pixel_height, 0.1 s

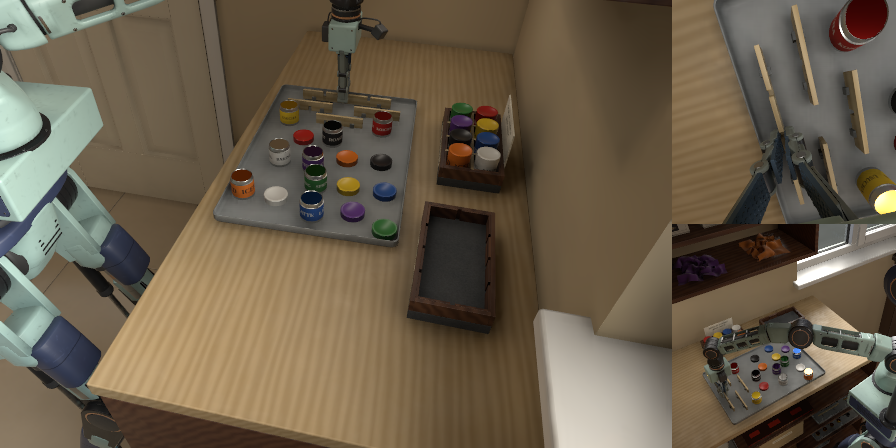R 35 605 1099, 1 100 0, -18 0 -98, 5. Base. Camera 637, 2 69 73, 100 -3 0

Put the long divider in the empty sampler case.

R344081067500497500495 B500500500
